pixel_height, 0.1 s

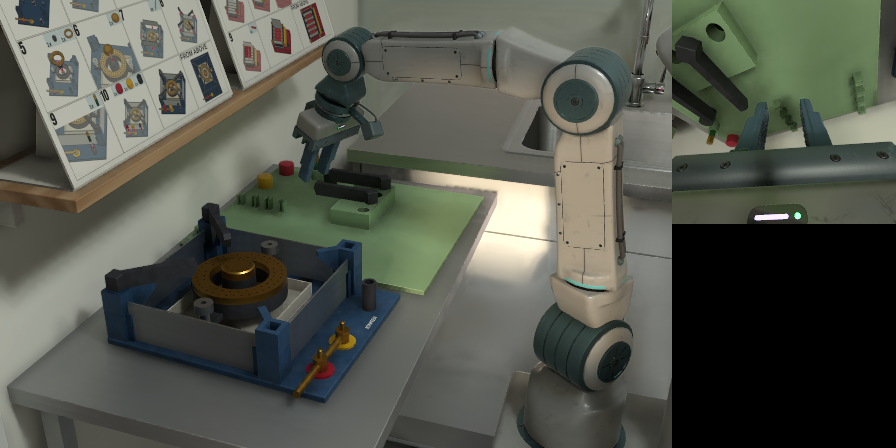R -42 503 1252, -27 93 25, -67 0 -74, 33. Base. Camera 623, 0 43 90, 100 1 0

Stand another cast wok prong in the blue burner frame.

R331164112492489489500 B500500500
